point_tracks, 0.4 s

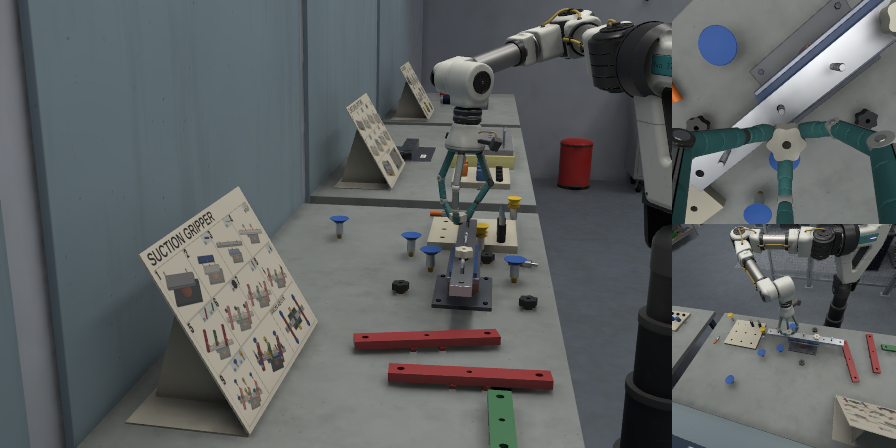R 267 -17 1729, -4 97 26, -98 1 -17, 26, tips 0 -17 197, 17 11 199, -17 11 199. Base. Camera 603, 0 -96 -27
0: (462.7, 160.7, 1.698)
1: (468.2, 215.2, 1.733)
2: (448.1, 215.3, 1.725)
3: (0.000, -0.017, 0.197)
4: (0.017, 0.011, 0.199)
5: (-0.017, 0.011, 0.199)
base: (0.000, 0.000, 0.000)

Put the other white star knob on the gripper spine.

0: (463.8, 161.4, 1.697)
1: (477.3, 215.7, 1.736)
2: (441.9, 216.5, 1.718)
3: (0.000, 0.022, 0.179)
4: (-0.038, -0.022, 0.161)
5: (0.038, -0.022, 0.161)
